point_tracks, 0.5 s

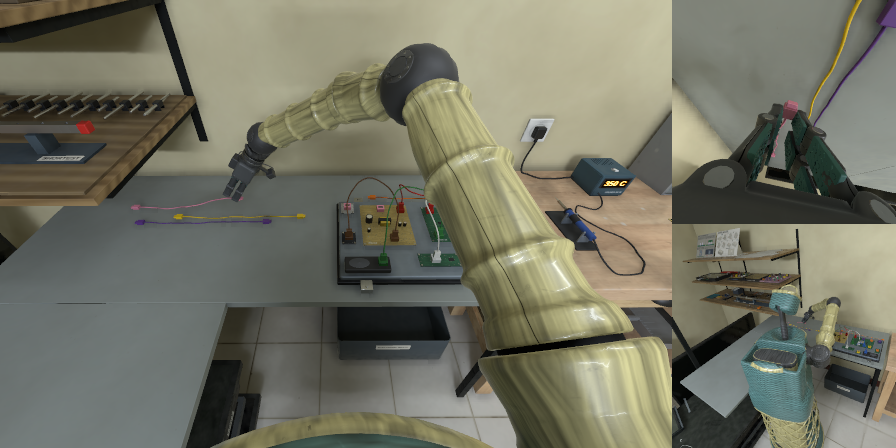R -328 -103 944, -56 57 60, -11 67 -73, 15. Base. Head -12 42. Camera 1495, 0 -74 -67
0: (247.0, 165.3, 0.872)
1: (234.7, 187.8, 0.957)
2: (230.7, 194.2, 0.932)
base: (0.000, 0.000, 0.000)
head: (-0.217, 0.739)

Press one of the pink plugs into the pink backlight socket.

0: (281.3, 128.0, 0.820)
1: (264.1, 157.1, 0.897)
2: (262.5, 160.5, 0.883)
